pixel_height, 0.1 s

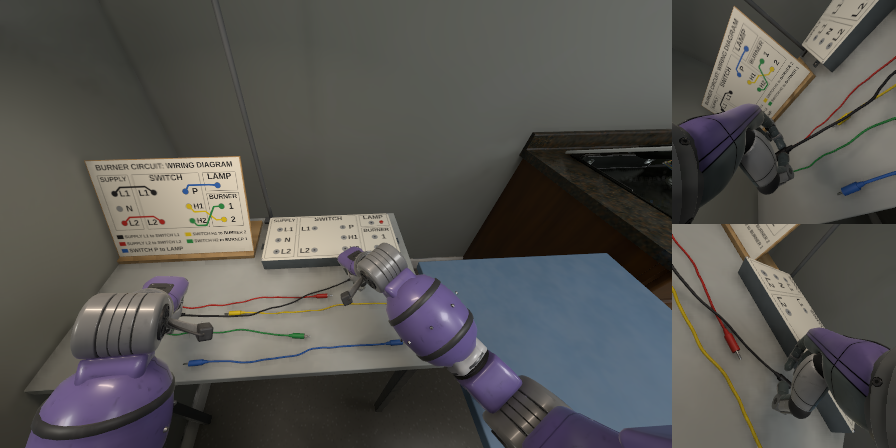R 47 544 349, 15 99 9, -50 0 86, 10, tips 17 29 106, 18 64 107, 6 43 74, -10 40 66. L -323 453 204, -38 92 -7, 21 1 -98, 0, tips 18 -36 105, 19 -56 108, 6 -45 62, -10 -43 55. Base. Head -3 44. Camera 570, 0 69 72, 100 0 0

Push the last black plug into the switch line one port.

R352278026500500500501t500500500i500500500m500500500r500500500 L168325121498498504499t502489495i501511492m500501501r500501501 B500500500 E500500
